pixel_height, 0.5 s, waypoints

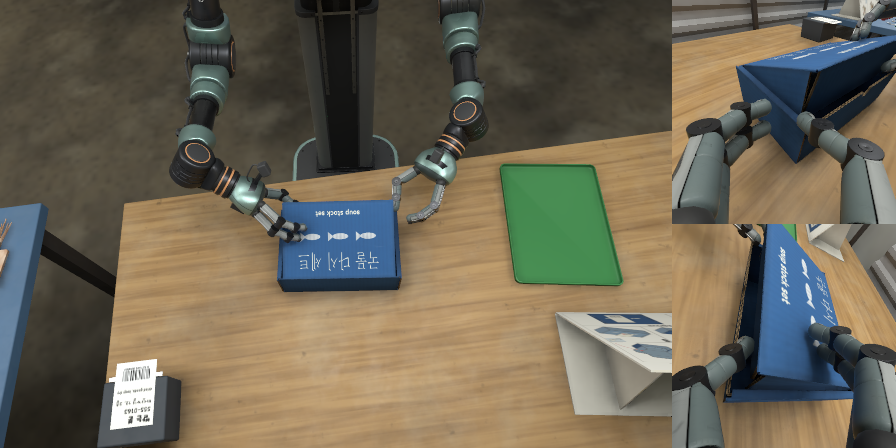R -120 813 411, 81 53 -26, 0 -45 -89, 56, tips 0 -37 146, 12 31 146, -12 40 147. L 102 833 438, -60 33 -73, -78 -1 63, 24, tips 0 21 145, 12 -20 147, -12 -20 147. Base. Camera 922, -5 90 44, 100 5 0

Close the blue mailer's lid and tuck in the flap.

R298217103511500499501t500499500i500500500 L405209090501503498502t500502502i500499500m500500500 B500500500
